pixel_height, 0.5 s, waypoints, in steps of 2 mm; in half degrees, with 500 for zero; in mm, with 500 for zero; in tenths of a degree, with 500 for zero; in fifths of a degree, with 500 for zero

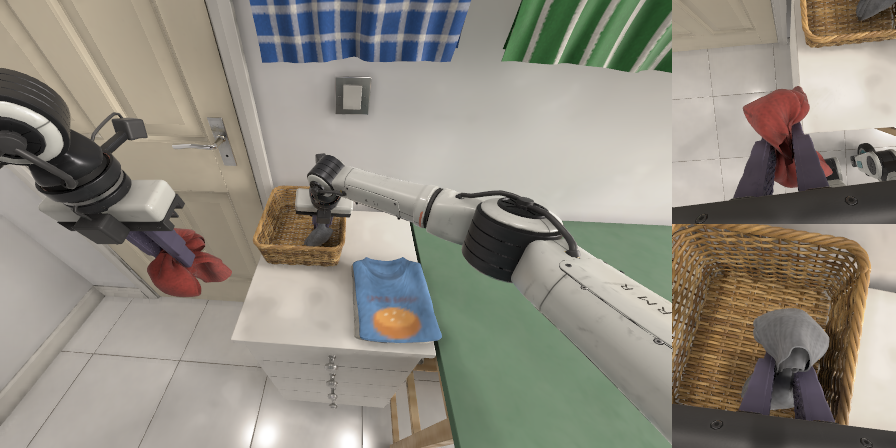R -42 500 498, -10 91 40, 99 10 2, 19. L -269 337 256, 1 98 18, 100 0 -1, 19. Base. Head 0 45. Camera 1345, 0 71 71, 100 0 0

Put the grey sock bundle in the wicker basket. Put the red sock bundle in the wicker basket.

R320227411500500500499 L177257504500500500499 B500500500 E499499
